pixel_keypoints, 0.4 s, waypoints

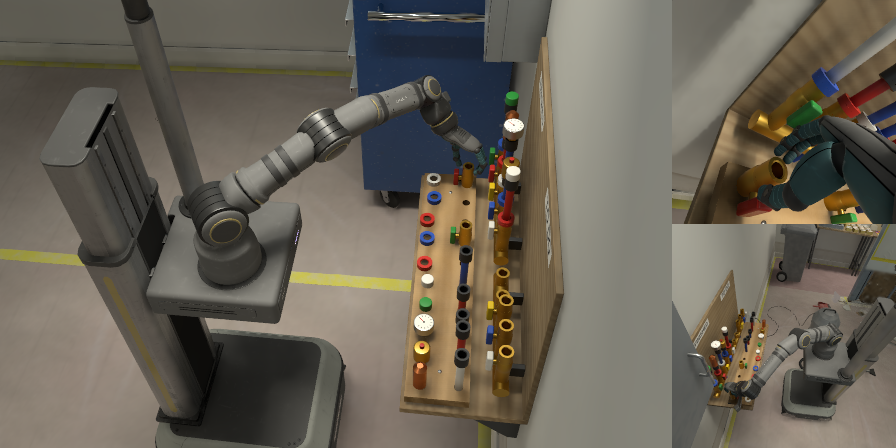R 312 -138 1757, 13 68 72, 81 35 -47, 35, tips 13 16 105, 20 63 105, 5 64 105. Base. Camera 1348, -7 -65 -76

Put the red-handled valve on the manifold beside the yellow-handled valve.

R630356502622410501639418504t500507500i500492500m500494500 B500500500
